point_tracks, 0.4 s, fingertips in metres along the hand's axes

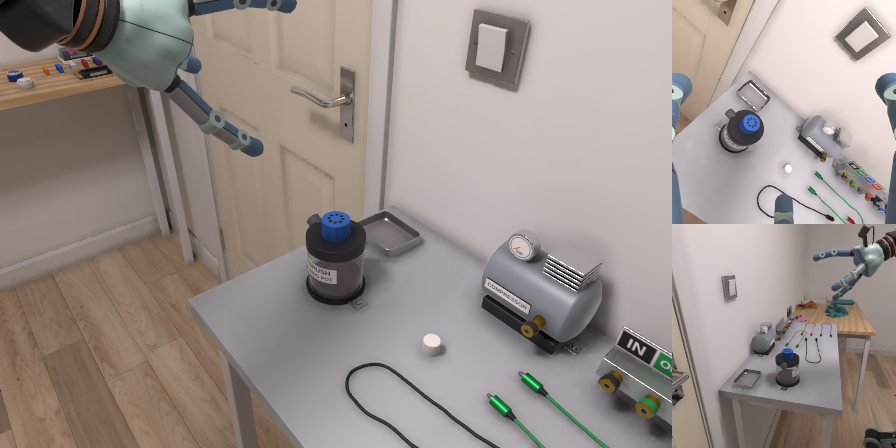R -100 -157 519, 58 4 81, 78 27 -57, 142, tips 0 -82 147, 71 41 147, -71 41 147. Base. Camera 540, 0 -82 -57
0: (132.1, 29.6, 0.422)
1: (189.8, 63.5, 0.565)
2: (295.7, 78.8, 0.473)
3 thumb: (0.000, -0.082, 0.147)
4 index: (0.071, 0.041, 0.147)
5 middle: (-0.071, 0.041, 0.147)
base: (0.000, 0.000, 0.000)

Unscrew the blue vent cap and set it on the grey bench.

0: (174.0, 14.0, 0.437)
1: (232.0, 57.7, 0.574)
2: (309.5, 96.0, 0.490)
3 thumb: (0.000, -0.068, 0.147)
4 index: (0.058, 0.034, 0.147)
5 middle: (-0.058, 0.034, 0.147)
